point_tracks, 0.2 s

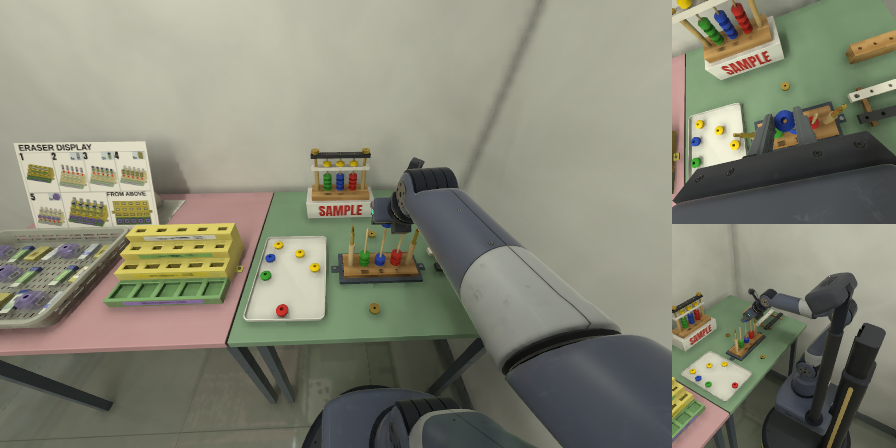R 127 -10 549, -2 16 99, 100 -2 2, 29. Base. Camera 539, 0 -76 -65
0: (402.5, 207.6, 0.431)
1: (377.1, 219.0, 0.549)
2: (396.8, 218.6, 0.550)
base: (0.000, 0.000, 0.000)

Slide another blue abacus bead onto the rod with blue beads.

0: (402.3, 208.3, 0.433)
1: (377.8, 219.4, 0.551)
2: (395.9, 219.1, 0.552)
